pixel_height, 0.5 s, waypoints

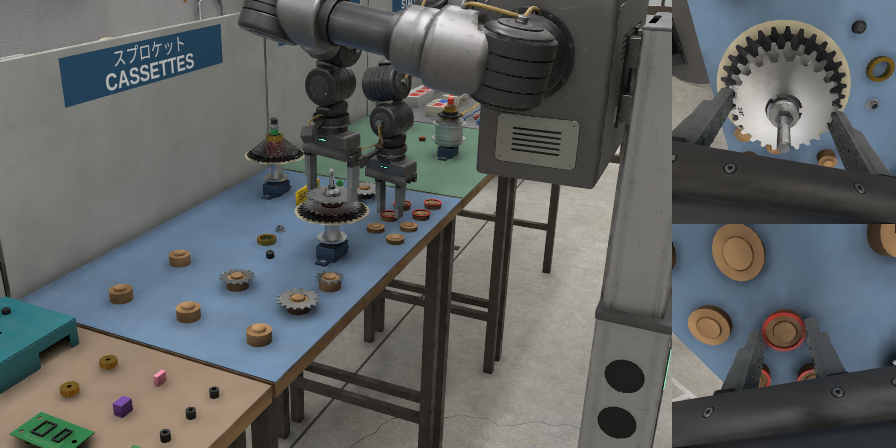R 119 625 1608, 0 100 0, -74 0 67, 40. L -10 505 1408, 0 100 0, -74 0 67, 95. Base. Camera 648, 0 38 93, 100 0 0

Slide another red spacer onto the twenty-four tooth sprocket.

R389208023500500500460 L331197125500499500515
